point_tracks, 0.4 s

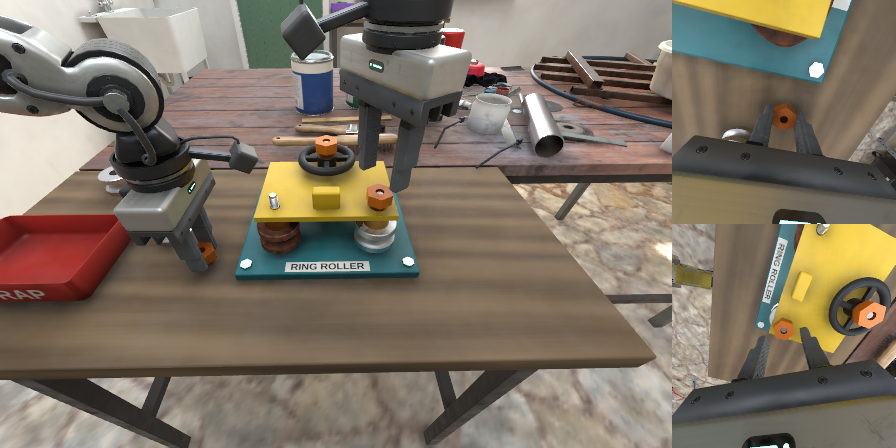R 54 -63 311, 0 73 68, -56 -57 61, 44. L -181 38 371, 0 73 68, 0 68 -73, 29. Base. Head 0 43. Camera 1101, 0 -73 -68
0: (399.1, 42.4, 0.229)
1: (402.4, 180.8, 0.292)
2: (364.7, 155.6, 0.330)
10: (163.1, 175.9, 0.289)
11: (194.5, 265.4, 0.354)
12: (207.4, 238.1, 0.389)
base: (0.000, 0.000, 0.000)
head: (-0.001, 0.752)

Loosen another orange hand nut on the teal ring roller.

0: (398.2, 50.7, 0.233)
1: (400.1, 185.0, 0.296)
2: (365.7, 160.4, 0.334)
10: (163.3, 176.9, 0.290)
11: (198.6, 257.5, 0.365)
12: (203.9, 246.3, 0.379)
